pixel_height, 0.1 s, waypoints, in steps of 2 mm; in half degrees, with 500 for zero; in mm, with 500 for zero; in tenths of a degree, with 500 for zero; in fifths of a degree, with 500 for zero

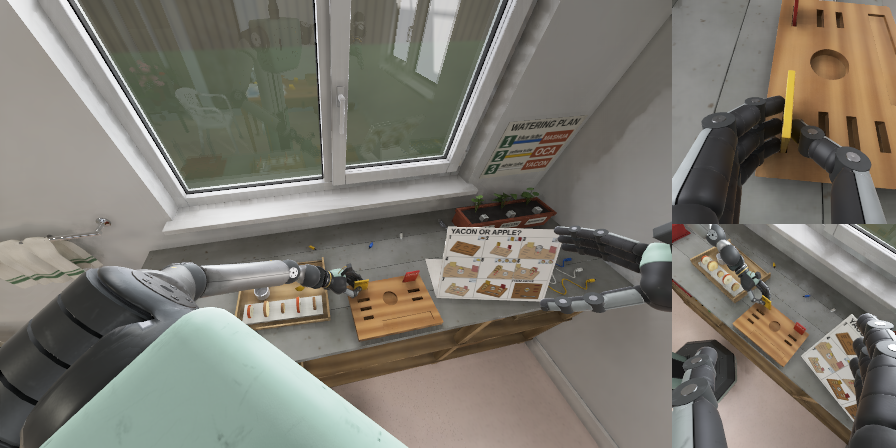R 398 341 215, -51 66 55, 59 -19 78, 126, tips 0 -75 145, 23 74 147, 0 74 147, -23 74 147. L 83 807 438, 75 63 19, 23 2 -97, 2, tips 0 12 144, 23 -8 146, 0 -8 146, -23 -8 146. Base. Head 31 46. Camera 1636, 0 72 69, 100 0 0

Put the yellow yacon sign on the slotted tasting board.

R561268647 L356285414500500500498t500494498i500502499m500502499r500503499 B500501500
